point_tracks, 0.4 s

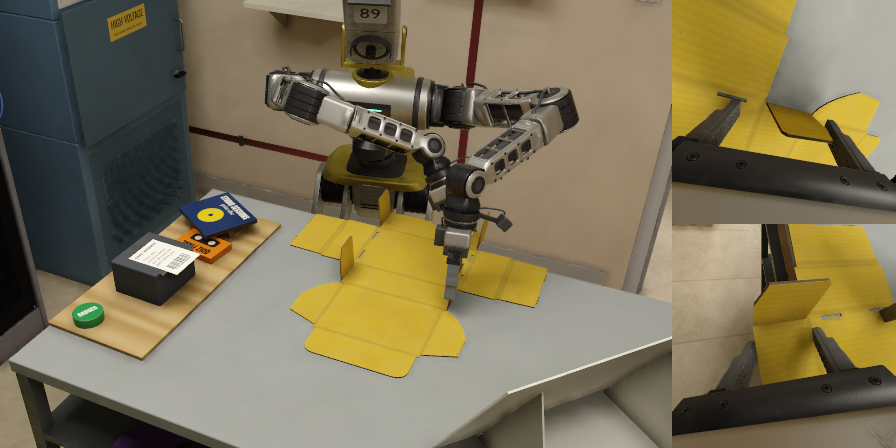R 292 22 1692, 42 91 1, -39 19 -90, 70. L 231 118 1504, -8 96 29, -23 26 -94, 105. Camera 933, 1 -84 -54
0: (443.7, 183.7, 1.690)
1: (470.7, 228.6, 1.732)
2: (461.4, 236.9, 1.651)
10: (459.1, 224.5, 1.470)
11: (448.8, 293.4, 1.445)
12: (454.2, 272.1, 1.563)

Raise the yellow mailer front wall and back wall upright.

0: (440.2, 177.9, 1.675)
1: (470.4, 221.4, 1.713)
2: (462.1, 229.9, 1.643)
10: (459.0, 227.0, 1.475)
11: (448.6, 295.9, 1.449)
12: (454.1, 274.1, 1.570)
